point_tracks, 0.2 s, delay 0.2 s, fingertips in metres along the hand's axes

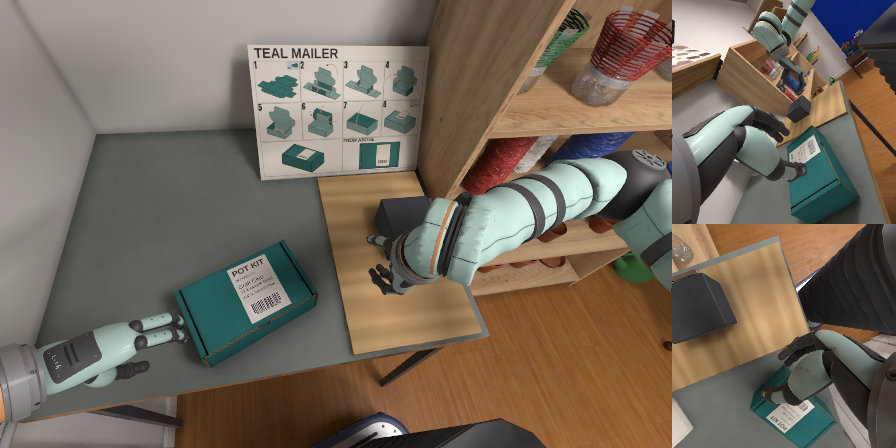R 63 51 525, -50 -26 83, 23 88 42, 43, tips 13 12 104, 18 67 105, 3 67 106. L -213 153 402, 19 34 92, -76 64 -8, 43, tips 13 -11 105, 18 -67 105, 3 -67 105. Base. Camera 654, 11 -56 -82
0: (430.5, 287.5, 0.425)
1: (371.2, 238.1, 0.512)
2: (378.1, 271.4, 0.538)
3 thumb: (0.013, 0.012, 0.104)
4 index: (0.018, 0.067, 0.105)
5 middle: (0.003, 0.067, 0.106)
10: (66.0, 351.3, 0.291)
11: (137.7, 367.5, 0.399)
12: (179.6, 332.4, 0.404)
13 thumb: (0.013, -0.011, 0.105)
14 index: (0.018, -0.067, 0.105)
15 middle: (0.003, -0.067, 0.105)
base: (0.000, 0.000, 0.000)

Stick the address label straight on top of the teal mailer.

done
